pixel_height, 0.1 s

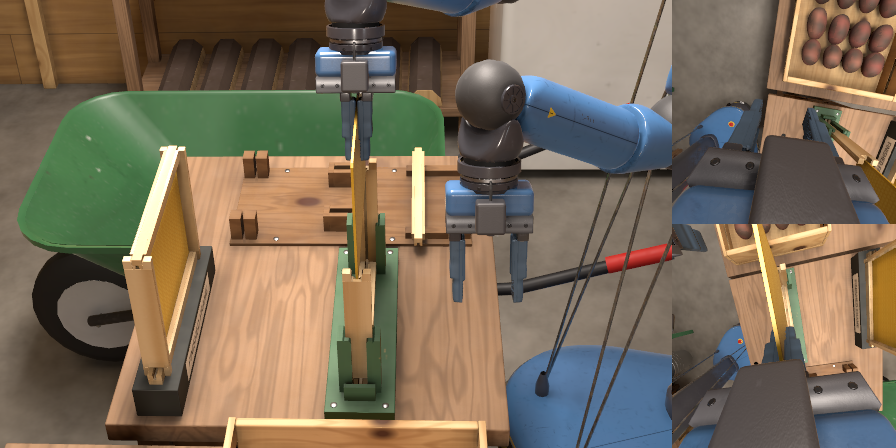R -5 749 1159, -2 94 -34, -100 0 6, 7. L 138 828 978, -1 94 -33, -100 1 6, 56. Base. Camera 1052, -2 60 80, 100 4 0

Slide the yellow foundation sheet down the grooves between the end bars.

R358167275500500500493 L486288225 B500500500
